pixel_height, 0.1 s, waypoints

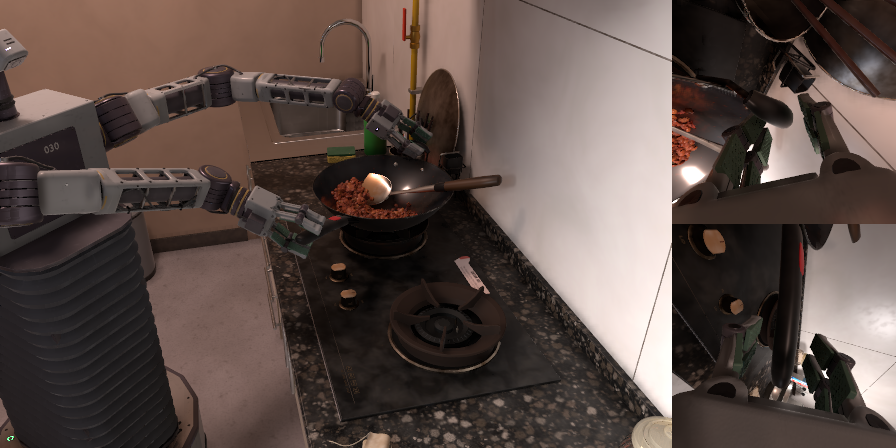R -79 682 1115, 88 44 -16, 40 -89 -23, 65. L 204 672 1562, 81 55 -21, 47 -39 79, 47. Camera 867, -2 51 86, 100 3 0

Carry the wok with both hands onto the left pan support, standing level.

R304232190499500500500 L416140203500500500499
